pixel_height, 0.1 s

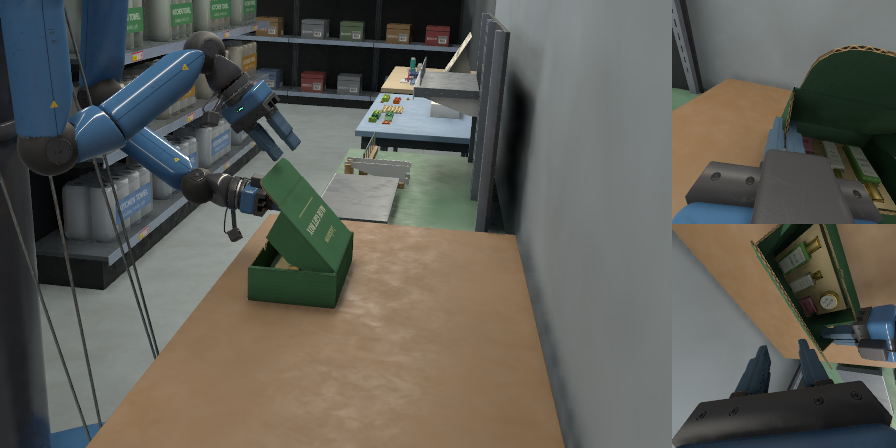R -84 314 1411, 65 76 4, -67 55 49, 40. L -47 458 1509, 98 12 -14, -14 -1 -99, 6. Base. Camera 573, 1 31 95, 100 -4 0

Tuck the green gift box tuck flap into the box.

R294149250481480524500 L303206114500500500499 B500500500
